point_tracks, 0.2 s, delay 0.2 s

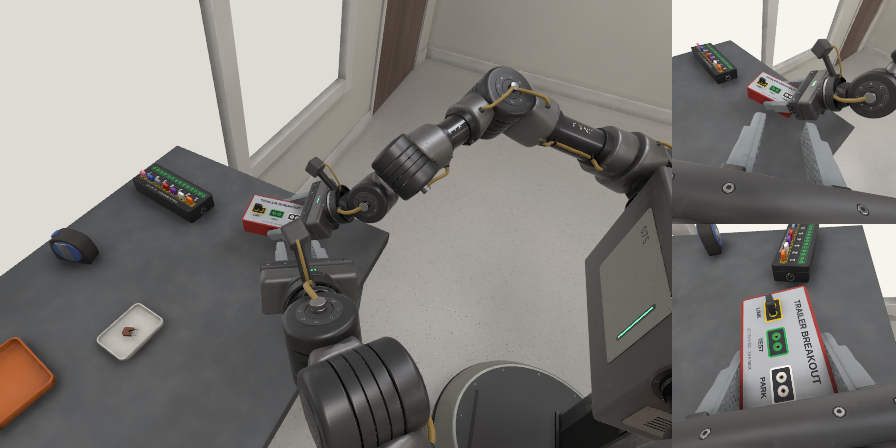R -107 -10 820, -83 17 53, 23 -76 60, 70. L -52 37 582, -20 -36 91, 98 -4 20, 37. Camera 1524, 5 -68 -73
0: (330.6, 206.0, 0.755)
1: (273.2, 235.8, 0.792)
2: (287.3, 201.2, 0.847)
10: (310.0, 294.0, 0.473)
11: (317.7, 248.7, 0.588)
12: (276.9, 250.9, 0.577)

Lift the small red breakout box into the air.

0: (346.7, 184.7, 0.735)
1: (290.4, 222.4, 0.767)
2: (290.8, 186.0, 0.804)
10: (303.7, 235.3, 0.519)
11: (308.8, 213.8, 0.639)
12: (272.2, 218.1, 0.627)
